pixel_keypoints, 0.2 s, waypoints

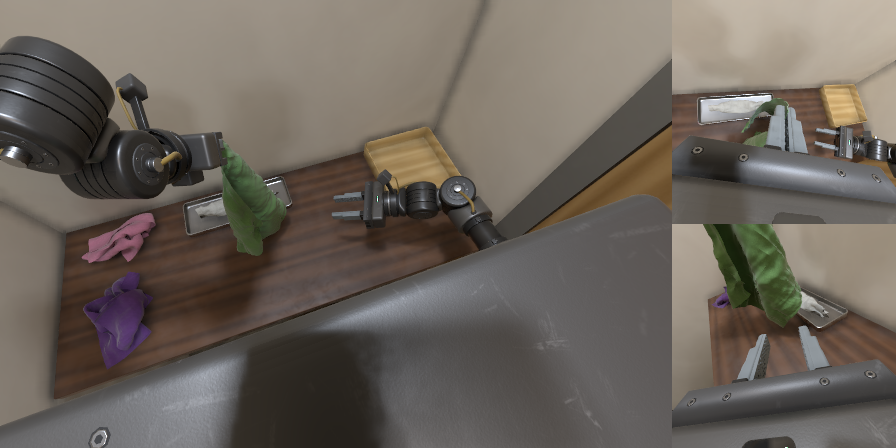R 5 -43 760, -95 6 30, 9 -88 46, 40. L -209 -134 506, 11 -35 93, 99 -4 -13, 2. Base. Camera 819, 0 -46 -89

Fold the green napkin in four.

R547468499 L324386488385382490371386497
